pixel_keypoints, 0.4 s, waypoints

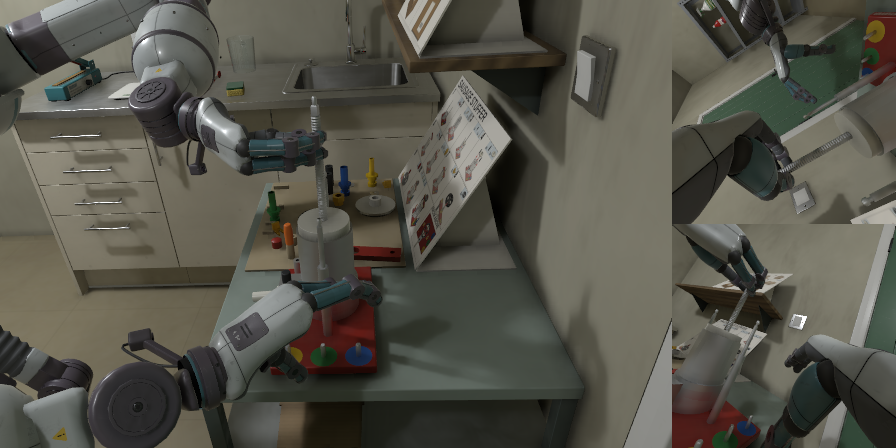R -8 142 641, 59 30 75, 60 -78 -16, 119, tips 21 -14 152, 30 130 154, 6 130 154. L -34 -115 709, 99 -8 12, -14 -49 86, 9, tips 22 -43 153, 31 -71 155, 6 -72 154. Base. Camera 1419, -6 -86 -51

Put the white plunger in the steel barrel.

R429638500t500500500i500500500m500500500 L399450548479437541480446553t501483494i499512495m500504499 B500500500
